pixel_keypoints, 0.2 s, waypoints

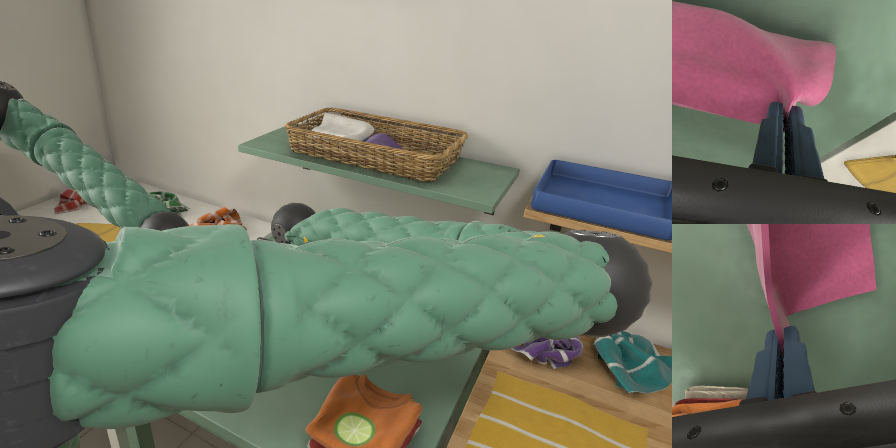R -93 187 998, -10 87 48, 26 -44 86, 3. L -276 159 1043, 14 66 74, -96 -9 27, 4. Base. Camera 1558, 3 -89 -46

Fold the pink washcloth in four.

R456563501452640504455633499 L348560500364610499373611501 B500500500
